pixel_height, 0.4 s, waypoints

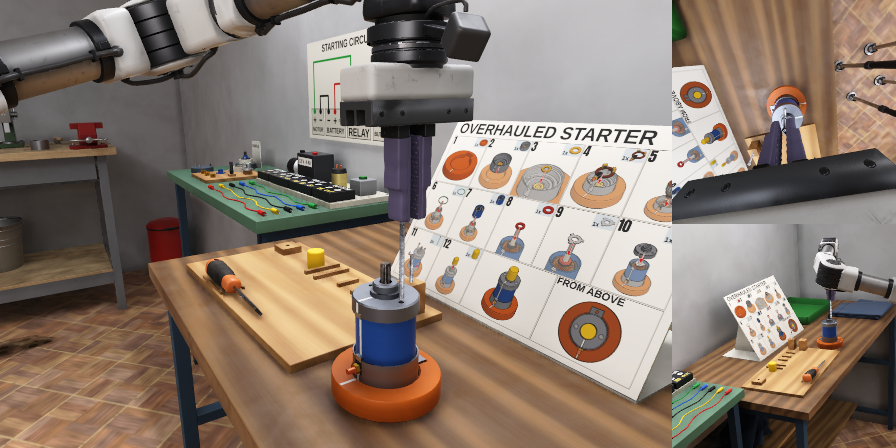R 63 91 412, 1 100 -1, -85 0 -52, 8. Camera 298, 0 25 97, 100 2 0

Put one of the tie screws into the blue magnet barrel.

R406211200500500500492
